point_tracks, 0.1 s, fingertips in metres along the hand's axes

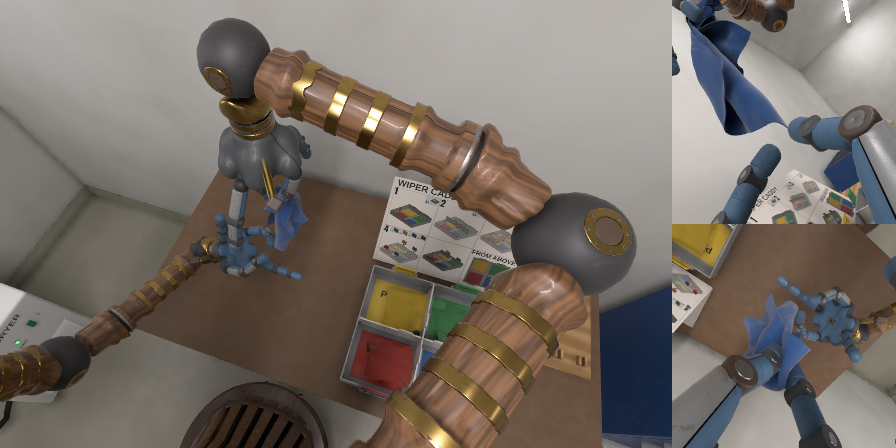R -114 -50 649, 0 48 88, -88 -41 22, 0, tips 0 -11 183, 116 0 177, -2 8 183, -116 0 177. L -170 64 873, 78 -5 -63, -31 84 -45, 17, tips 0 19 176, 142 0 161, 0 -18 176, -143 0 160. Base. Camera 1090, 0 -48 -88
0: (260.6, 152.6, 0.544)
1: (277.2, 197.8, 0.647)
2: (267.9, 193.4, 0.652)
3 thumb: (0.000, -0.011, 0.183)
4 index: (0.116, 0.000, 0.177)
5 middle: (-0.002, 0.008, 0.183)
6 ring: (-0.116, 0.000, 0.177)
10: (236.1, 249.2, 0.948)
11: (262.7, 255.9, 0.864)
12: (268.8, 242.7, 0.881)
13 thumb: (0.000, 0.019, 0.176)
14 index: (0.142, 0.000, 0.161)
15 middle: (0.000, -0.018, 0.176)
16 ring: (-0.143, 0.000, 0.160)
base: (0.000, 0.000, 0.000)

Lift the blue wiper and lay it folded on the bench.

0: (260.6, 152.5, 0.544)
1: (277.1, 197.7, 0.647)
2: (267.9, 193.3, 0.651)
3 thumb: (0.000, 0.028, 0.156)
5 middle: (0.000, -0.042, 0.144)
6 ring: (-0.116, 0.000, 0.176)
10: (240.7, 248.9, 0.937)
11: (267.2, 257.6, 0.851)
12: (275.0, 240.3, 0.873)
13 thumb: (0.000, 0.024, 0.179)
14 index: (0.147, 0.000, 0.157)
15 middle: (0.000, -0.023, 0.179)
16 ring: (-0.146, 0.000, 0.157)
